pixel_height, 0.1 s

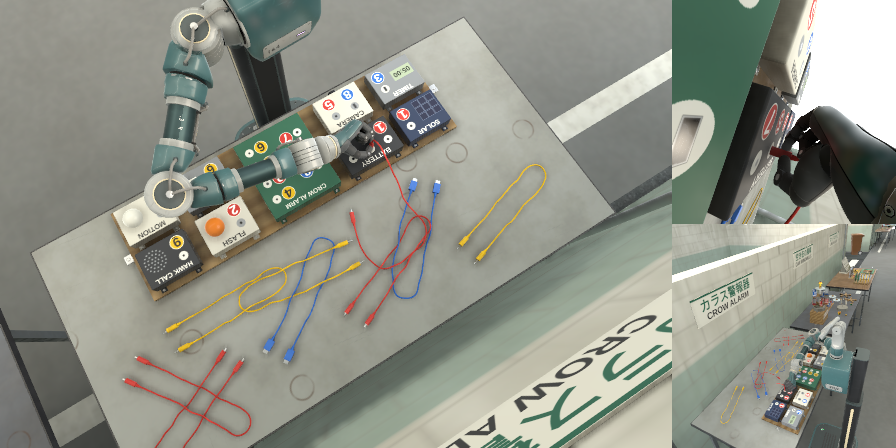R 103 1134 490, 85 50 -15, 15 4 99, 0, tips 16 37 106, 18 57 109, 6 45 62, -10 43 56, -22 42 51. Base. Camera 1187, 0 97 24, 100 0 0

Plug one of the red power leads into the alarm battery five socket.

R372148044500500501500t504523484i506475479m500500500r500500500l500500500 B500500500
